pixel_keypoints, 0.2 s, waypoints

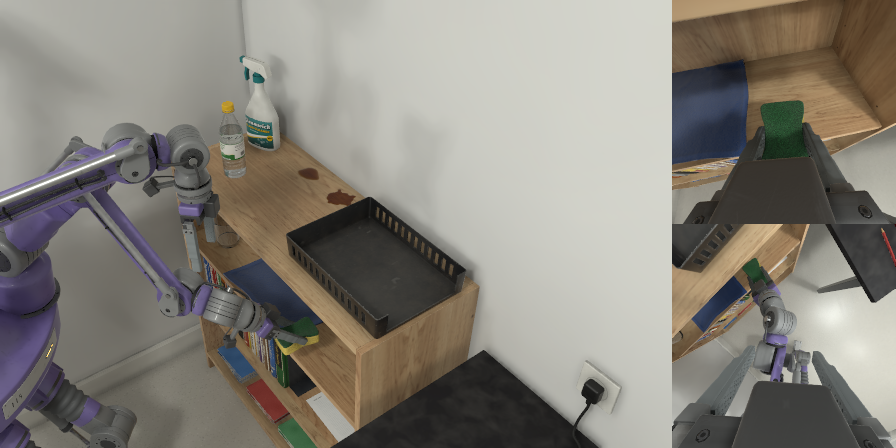R -263 53 1369, 1 78 62, -16 62 -77, 80. L -95 261 1650, 63 34 70, 48 54 -69, 48. Camera 1351, -1 -78 -62

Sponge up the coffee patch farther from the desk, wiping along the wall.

R360466500 L408626487449656491438632487
